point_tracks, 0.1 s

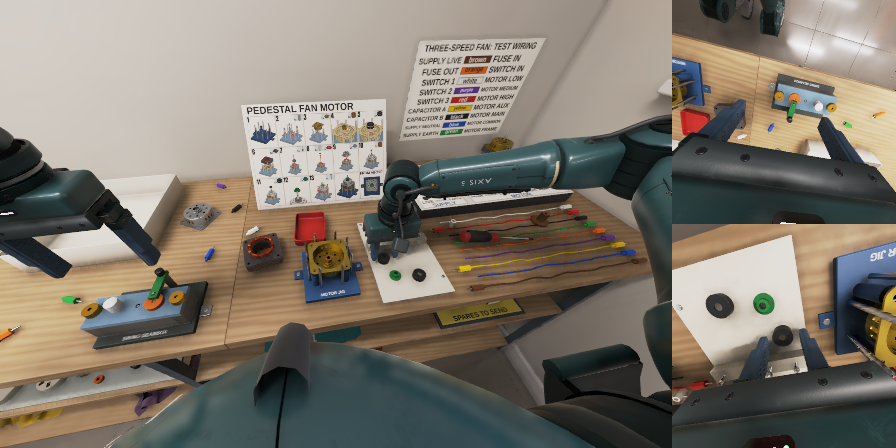R 118 71 546, 0 70 71, -99 12 -12, 42. L -307 49 297, 0 71 71, -99 12 -12, 102. Base. Head -10 45. Camera 474, 0 -71 -71
0: (392.1, 216.8, 0.460)
1: (395.4, 250.6, 0.550)
2: (371.1, 254.1, 0.542)
10: (10.0, 185.1, 0.212)
11: (51.5, 266.6, 0.290)
12: (153.0, 253.4, 0.304)
base: (0.000, 0.000, 0.000)
head: (-0.166, 0.785)

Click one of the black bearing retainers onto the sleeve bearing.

0: (392.0, 217.9, 0.463)
1: (395.3, 251.3, 0.552)
2: (371.1, 254.8, 0.545)
head: (-0.165, 0.785)
